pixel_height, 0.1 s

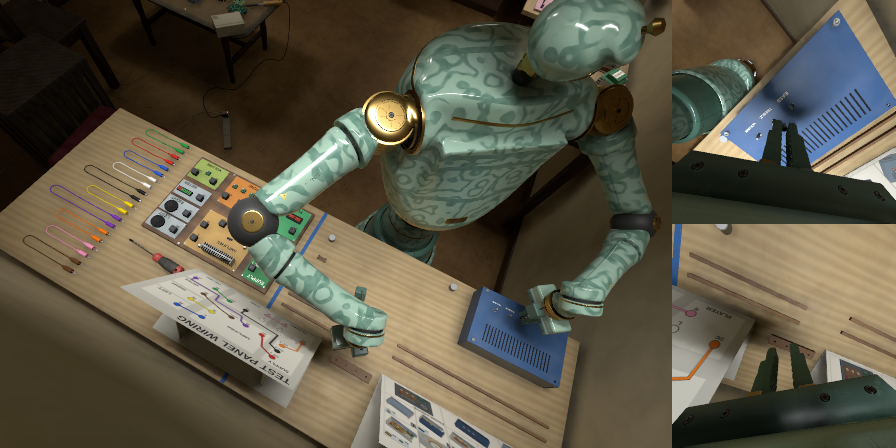R 125 901 129, 0 100 0, 99 0 16, 18. L 596 903 197, 1 100 1, 11 1 -99, 8. Base. Camera 1034, 9 89 44, 100 -10 0

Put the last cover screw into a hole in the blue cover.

R350340132 L537334135499500500492 B500500500
